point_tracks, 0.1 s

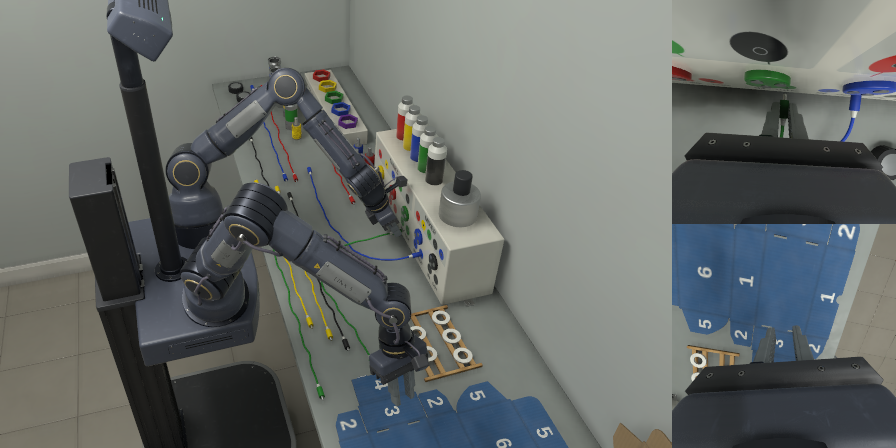R 136 350 1356, 13 88 46, -85 34 -41, 24. L 172 18 1900, 45 59 67, 28 62 -73, 12. Base. Camera 1301, 0 -76 -65
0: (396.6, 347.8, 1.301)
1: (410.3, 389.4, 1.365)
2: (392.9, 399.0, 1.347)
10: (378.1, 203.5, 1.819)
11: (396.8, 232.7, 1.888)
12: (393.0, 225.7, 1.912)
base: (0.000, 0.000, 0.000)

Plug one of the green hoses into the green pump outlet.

0: (396.7, 347.7, 1.301)
1: (410.4, 389.4, 1.365)
2: (393.0, 398.9, 1.347)
10: (382.5, 202.6, 1.823)
11: (400.6, 230.3, 1.896)
12: (398.1, 225.9, 1.911)
